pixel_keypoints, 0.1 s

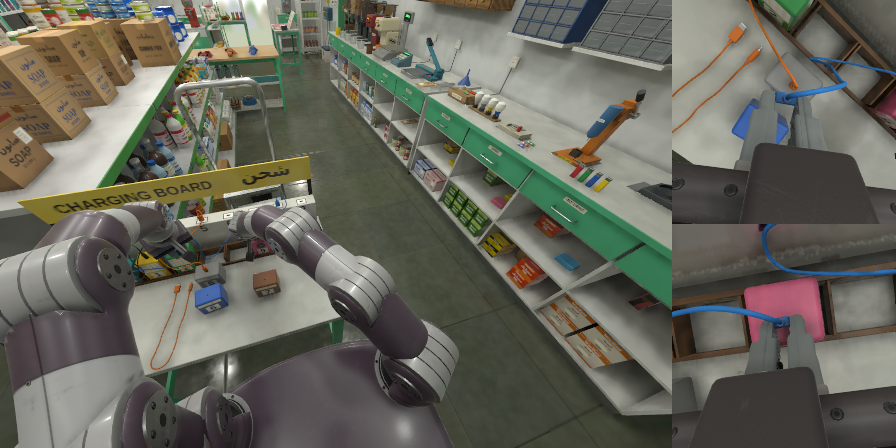R -298 48 854, -15 21 97, 96 -22 20, 11. L -462 80 660, -29 42 86, 68 -54 49, 16. Base. Camera 780, 0 -67 -74

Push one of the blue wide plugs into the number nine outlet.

R415510504419520505425518503 L329516499347536494340543505 B500500500
